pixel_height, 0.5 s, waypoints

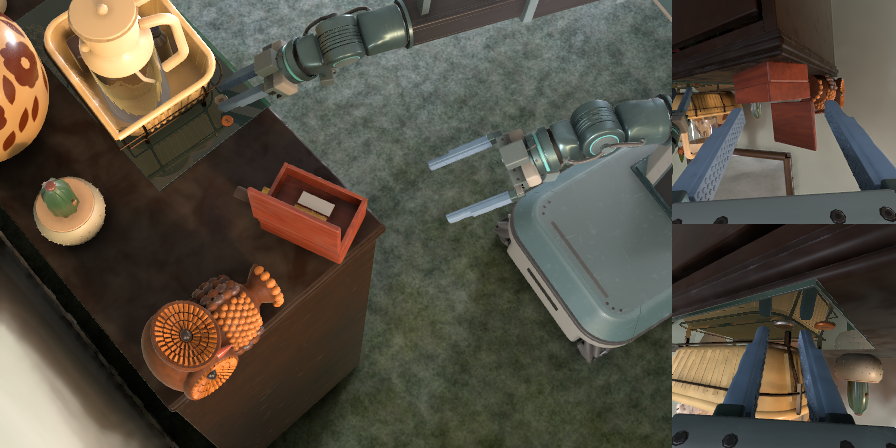R -180 1299 713, -80 60 -6, 7 0 -100, 29. L 171 1241 518, -90 36 -25, 27 0 -96, 80. Camera 1323, 0 94 35, 100 0 0

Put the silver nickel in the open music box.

R223096017500500496500 L445189083
